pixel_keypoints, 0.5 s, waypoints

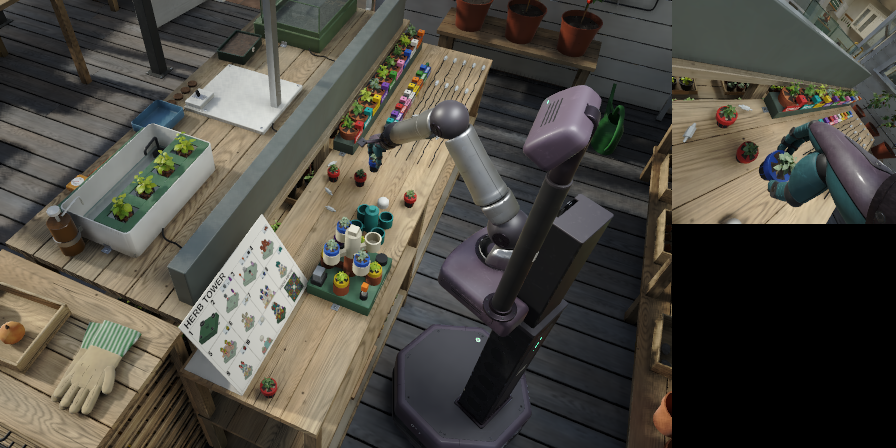R 141 -231 1948, -2 65 76, -26 -74 63, 41, tips 15 17 124, 24 73 125, 7 72 125, -10 42 56, -22 41 51. Base. Camera 1461, 3 -66 -75

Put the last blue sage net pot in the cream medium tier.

R541406393543453401534440395t500512499i499495499m500493498r500500500l500500500 B500500500
